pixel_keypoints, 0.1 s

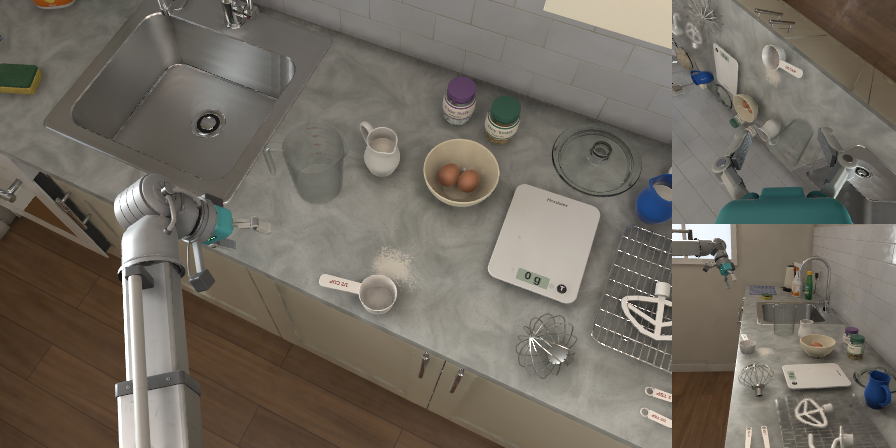R -135 23 988, 62 25 74, -78 33 54, 70. Camera 1139, -6 -44 -89

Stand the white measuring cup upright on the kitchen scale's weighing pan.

R370486493451487487418536484
